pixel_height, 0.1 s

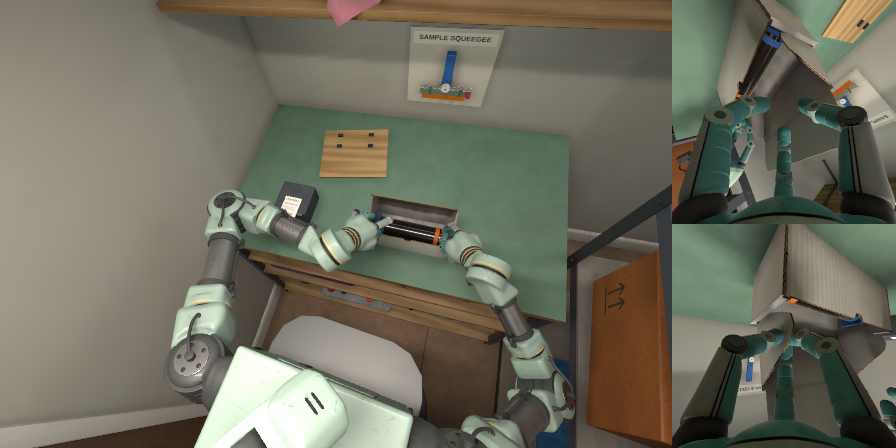R 185 900 375, -15 69 71, -93 -33 13, 0, tips 0 -9 145, 5 5 146, -6 5 146. L -10 826 388, 44 69 57, -70 -13 70, 38, tips 0 27 147, 24 -13 147, -23 -13 147. Base. Camera 1040, -14 89 43, 99 15 0

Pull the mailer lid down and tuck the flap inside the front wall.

R448233138500500500499t500509496i488491491m512491492 L383220234516514521501i500500500m500500500 B500500500
